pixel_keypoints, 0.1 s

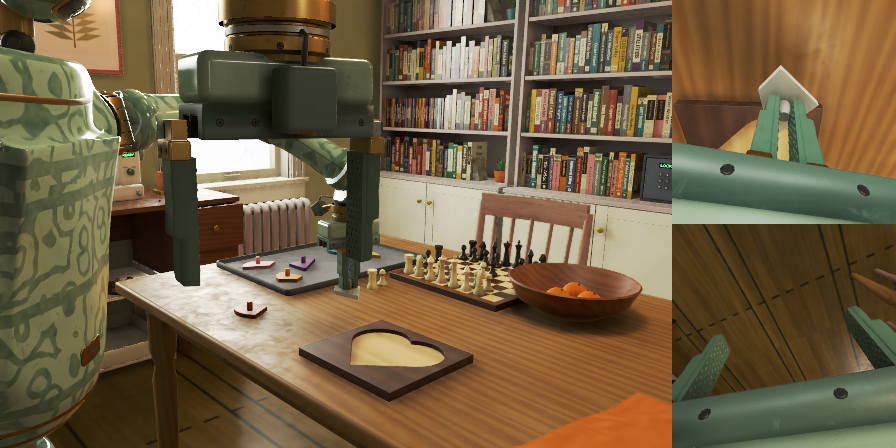R -36 18 373, -1 98 19, 86 -9 50, 110. L 24 111 1108, -1 98 19, 87 -9 49, 10. Base. Camera 420, 1 -98 -20

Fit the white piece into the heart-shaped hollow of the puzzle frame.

R442253500 L514496484517588484509590486 B500500500
